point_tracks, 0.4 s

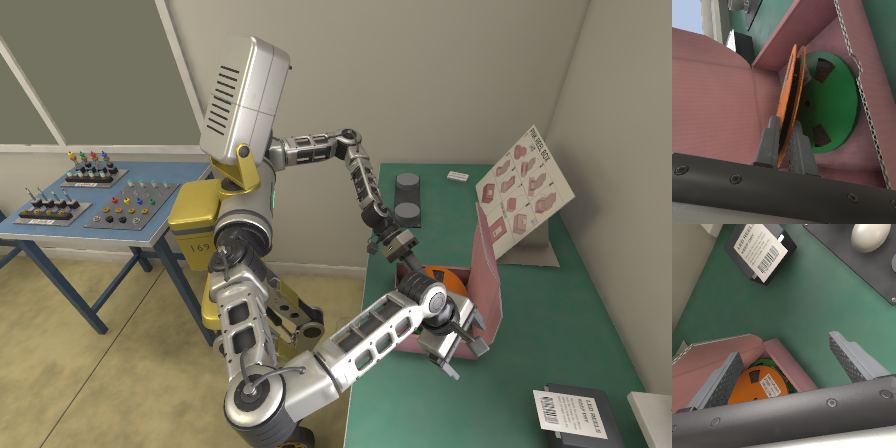R 252 241 697, 55 62 57, -58 77 -28, 100. L 229 139 968, 58 80 -18, -27 40 88, 11. Base. Camera 858, -8 -76 -64
0: (441.5, 318.4, 0.629)
1: (479.2, 321.4, 0.713)
2: (449.8, 374.7, 0.680)
10: (393.0, 238.9, 0.990)
11: (417.2, 276.3, 0.981)
12: (422.7, 273.2, 0.954)
base: (0.000, 0.000, 0.000)

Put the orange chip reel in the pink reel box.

0: (441.4, 318.5, 0.629)
1: (479.2, 321.4, 0.713)
2: (449.8, 374.7, 0.680)
10: (399.2, 239.5, 0.969)
11: (417.4, 279.3, 0.989)
12: (431.1, 275.1, 0.930)
